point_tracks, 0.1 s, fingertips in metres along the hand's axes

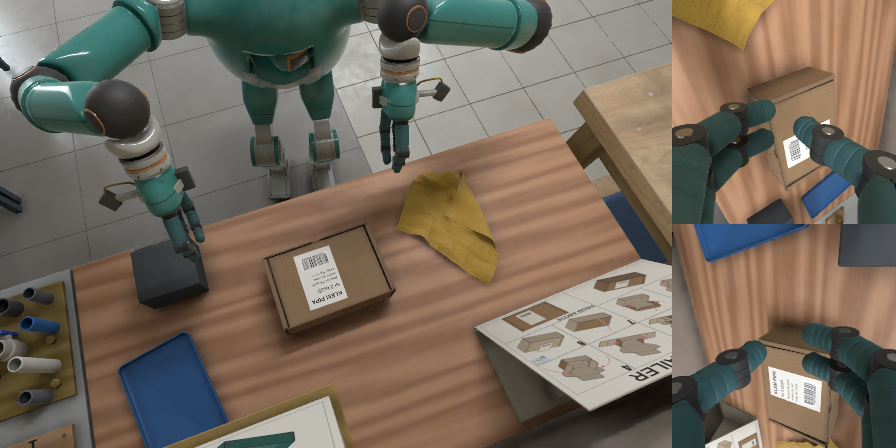R -233 34 652, 16 75 64, -30 -58 76, 24, tips 0 -21 145, 12 20 146, -12 20 146. L 105 -115 719, 5 78 63, 10 62 -78, 12, tips 0 15 145, 12 -14 147, -12 -14 147. Base. Camera 1646, 1 -36 -93
0: (158.0, 183.5, 0.575)
1: (191.4, 252.6, 0.635)
2: (190.6, 235.5, 0.669)
3 thumb: (0.000, -0.021, 0.145)
4 index: (0.012, 0.020, 0.146)
5 middle: (-0.012, 0.020, 0.146)
10: (397.5, 92.7, 0.643)
11: (396.2, 163.2, 0.706)
12: (392.3, 154.2, 0.731)
13 thumb: (0.000, 0.015, 0.145)
14 index: (0.012, -0.014, 0.147)
15 middle: (-0.012, -0.014, 0.147)
base: (0.000, 0.000, 0.000)

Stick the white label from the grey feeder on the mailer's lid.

0: (158.1, 183.5, 0.575)
1: (191.5, 253.1, 0.634)
2: (190.6, 235.1, 0.670)
3 thumb: (0.000, -0.024, 0.145)
4 index: (0.012, 0.022, 0.146)
5 middle: (-0.012, 0.022, 0.146)
10: (397.1, 93.1, 0.643)
11: (396.0, 163.9, 0.705)
12: (391.9, 154.2, 0.732)
13 thumb: (0.000, 0.017, 0.146)
14 index: (0.012, -0.016, 0.147)
15 middle: (-0.012, -0.016, 0.147)
